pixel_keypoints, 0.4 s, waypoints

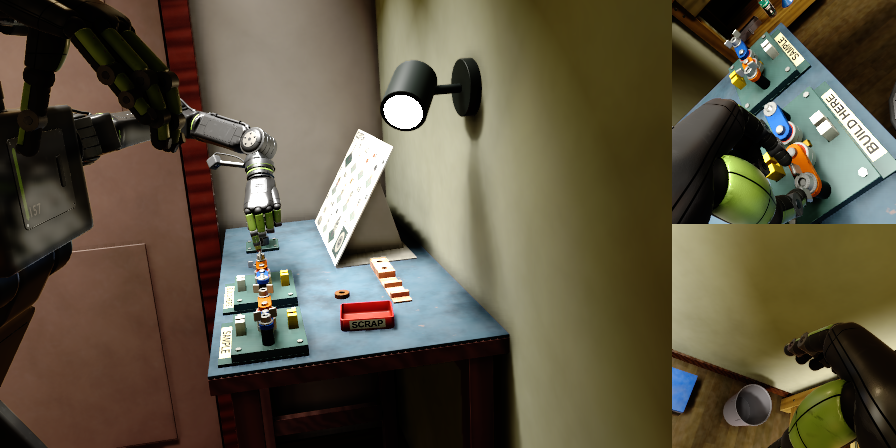R -187 -69 472, 7 96 26, 100 -5 -8, 96, tips 15 -12 123, 21 106 124, 4 106 125, -13 107 122, -28 104 102. L -167 40 1289, 8 96 27, -6 -26 96, 12, tips 15 -28 124, 16 -66 125, 7 -43 74, -10 -40 66, -21 -39 59. Base. Camera 459, -8 -96 -26

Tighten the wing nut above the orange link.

R236136500196378500336363500 L416445499418524499428528501t500499500i500501500m500500499r500500500l500500499 B500500500
